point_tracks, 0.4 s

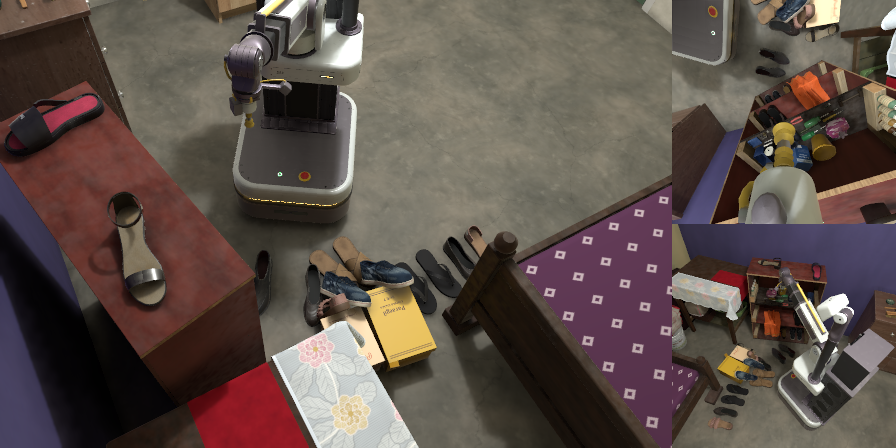R -216 -248 1420, -8 58 81, 46 74 -49, 40. Camera 2079, 6 -52 -85
0: (245.8, 86.0, 1.323)
1: (243.7, 115.5, 1.435)
2: (253.0, 131.3, 1.405)

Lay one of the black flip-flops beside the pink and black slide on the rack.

0: (287.1, 99.0, 1.371)
1: (280.9, 127.4, 1.482)
2: (294.6, 141.2, 1.456)
